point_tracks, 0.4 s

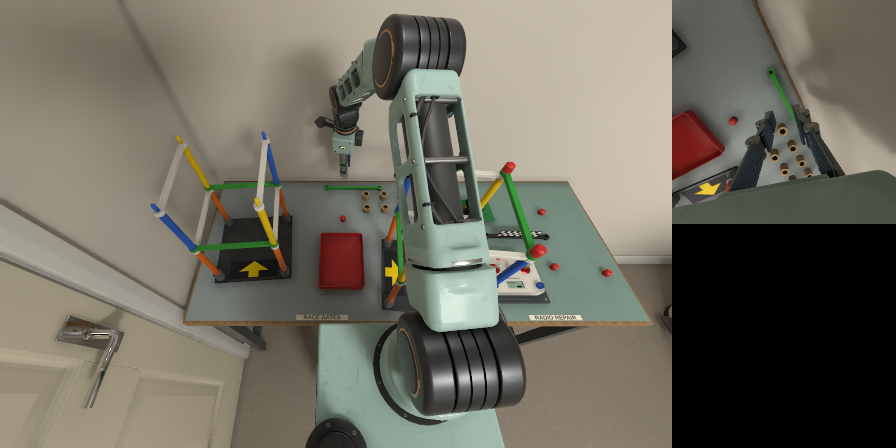R 32 -194 923, 3 42 91, 20 -89 41, 32. Base. Head 0 57. Camera 808, 0 -54 -84
0: (344.4, 141.4, 0.814)
1: (342.9, 172.2, 0.912)
2: (345.7, 159.9, 0.933)
base: (0.000, 0.000, 0.000)
head: (-0.002, 1.002)

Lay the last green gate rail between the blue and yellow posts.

0: (355.1, 156.5, 0.883)
1: (353.2, 183.0, 0.982)
2: (353.1, 171.0, 1.003)
head: (-0.003, 1.000)
